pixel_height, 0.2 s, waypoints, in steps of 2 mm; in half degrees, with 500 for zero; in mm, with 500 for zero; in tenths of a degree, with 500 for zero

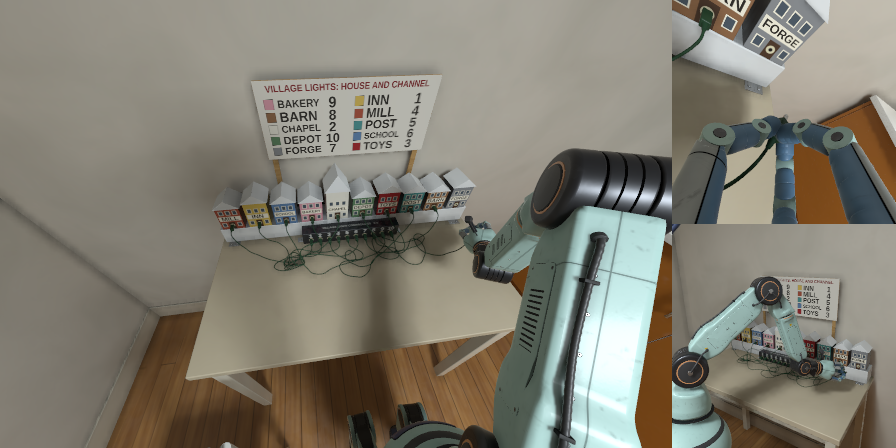R 493 576 543, 36 35 86, 93 -22 -30, 1, tips 0 -12 145, 1 0 139, -11 7 146. Base. Camera 1503, 0 71 70, 100 0 0

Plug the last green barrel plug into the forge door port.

R473221463494472497510t500520487i487492489m522479481 B500500500
